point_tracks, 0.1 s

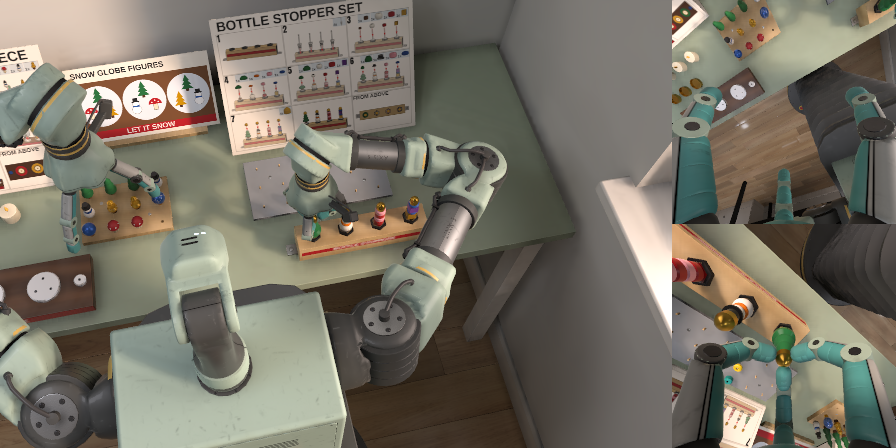R -46 -8 1366, -3 47 88, -93 30 -19, 19, tips 0 -18 132, 15 8 132, -15 8 133. L -361 -37 1074, -3 47 88, 98 -18 13, 142, tips 0 82 147, 71 -41 147, -71 -41 147. Base. Camera 1315, 3 -47 -88
0: (311.1, 186.6, 1.260)
1: (320.6, 215.8, 1.370)
2: (301.7, 221.8, 1.362)
3: (0.000, -0.018, 0.132)
4: (0.015, 0.008, 0.132)
5: (-0.015, 0.008, 0.133)
10: (74.6, 154.4, 0.968)
11: (151.5, 189.3, 1.084)
12: (43.0, 207.7, 1.063)
13: (0.000, 0.082, 0.147)
14: (0.071, -0.041, 0.147)
15: (-0.071, -0.041, 0.147)
base: (0.000, 0.000, 0.000)

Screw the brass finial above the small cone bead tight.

0: (310.9, 186.7, 1.261)
1: (316.3, 211.1, 1.375)
2: (305.9, 226.6, 1.358)
3: (0.000, -0.017, 0.132)
4: (0.015, 0.009, 0.132)
5: (-0.016, 0.009, 0.133)
10: (74.5, 154.4, 0.968)
11: (151.4, 189.3, 1.084)
12: (42.9, 207.7, 1.063)
